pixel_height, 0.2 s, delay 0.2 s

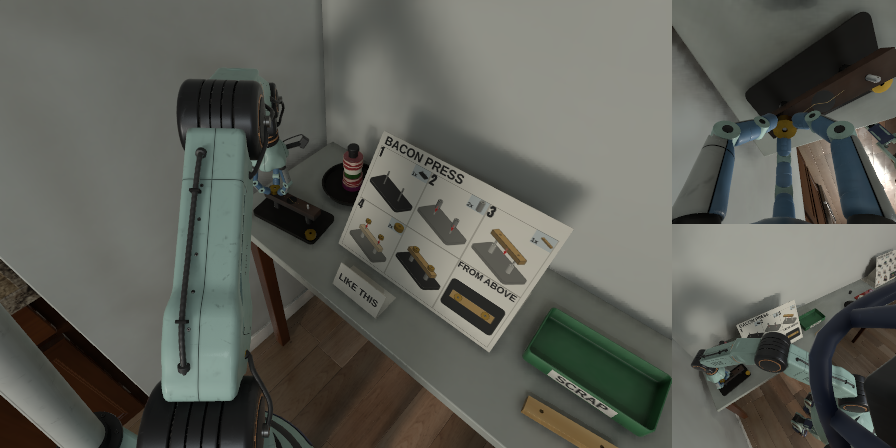R -165 729 756, 0 100 0, -10 0 -99, 21, tips 0 -17 146, 16 10 146, -16 9 146. Base. Camera 811, -1 76 65, 100 1 0

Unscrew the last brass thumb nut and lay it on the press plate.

R274186082500516500505t500496500i503502500m497502500 B500500500
